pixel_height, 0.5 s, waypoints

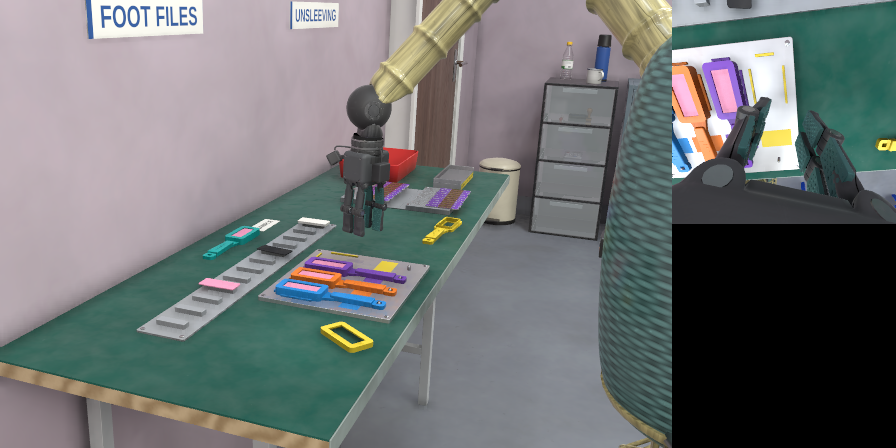R 66 417 1383, -1 100 0, 68 1 73, 43. Camera 503, 1 29 96, 100 -3 0

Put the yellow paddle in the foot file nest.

R407209085499567499500
